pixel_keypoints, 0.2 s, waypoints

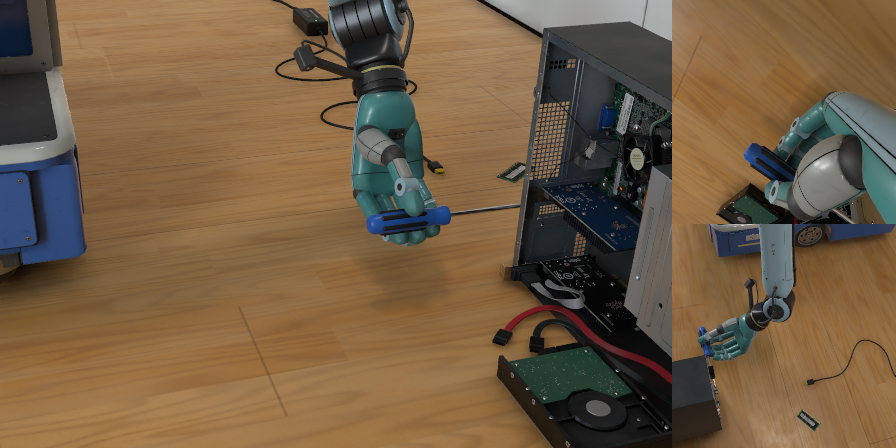R 79 -7 1036, 35 62 -70, -17 78 61, 18, tips 17 38 148, 25 75 149, 4 74 149, -15 72 145, -33 71 130. Camera 573, 3 -88 -47

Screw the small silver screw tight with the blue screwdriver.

R531399503574474505569501496t499512497i500493498m500494498r501498499l500500500
